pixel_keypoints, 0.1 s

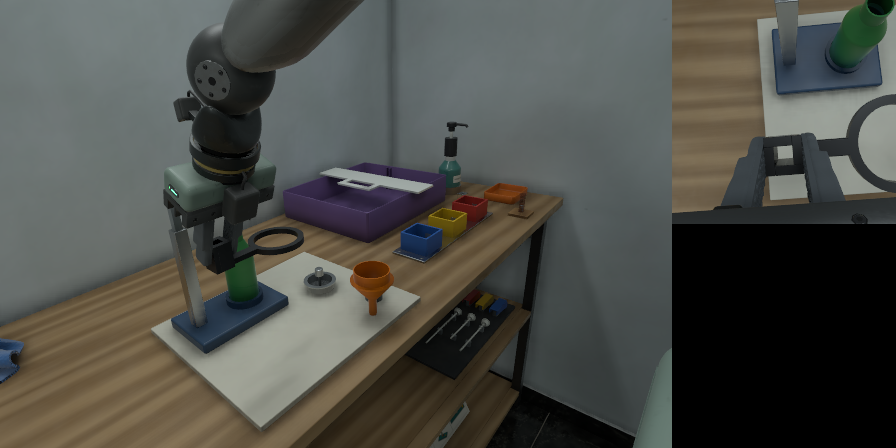R -147 30 497, -24 75 61, 68 -32 66, 25. Base. Camera 418, -6 -92 -38

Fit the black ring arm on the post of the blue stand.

R367350514351485520375473504 B500500500
